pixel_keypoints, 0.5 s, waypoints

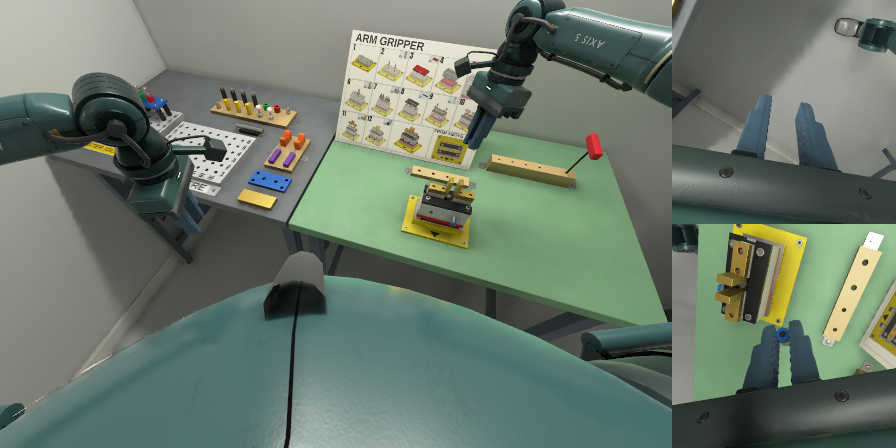R 294 -179 573, -11 70 70, -17 -71 68, 11. L -249 -6 466, 0 58 82, 11 81 -57, 24. Base. Head -6 55. Camera 559, 0 -58 -82

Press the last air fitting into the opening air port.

R617358347623433395614428382 E500500
